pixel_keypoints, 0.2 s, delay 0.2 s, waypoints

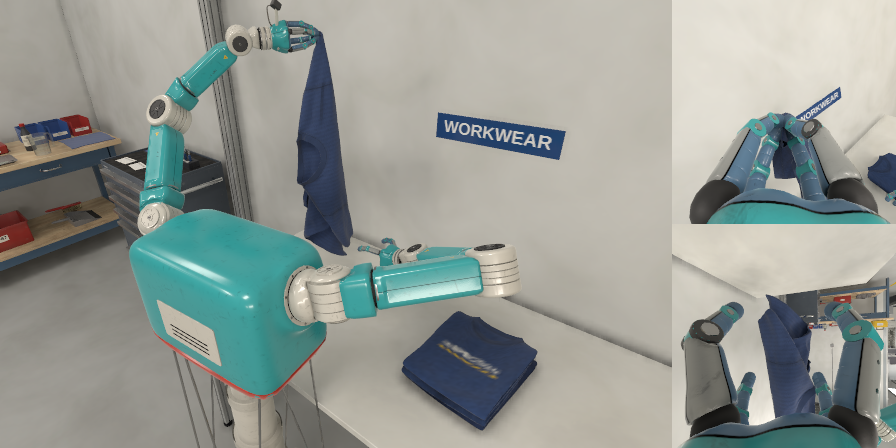R 124 107 1264, -44 6 89, -78 -51 -35, 110, tips 0 -61 123, 62 0 123, 0 62 123, -62 0 123. L -62 -541 1177, 96 -18 23, 24 4 -97, 1, tips 0 6 124, 7 0 125, 0 -9 126, -7 0 126. Base. Camera 1014, -4 -88 -48

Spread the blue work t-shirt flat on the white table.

R553549490549560491519529499t500500500i500500500m500500500r500500500 L446227495487221507486223500t500474480i465500470m500538467r539500466
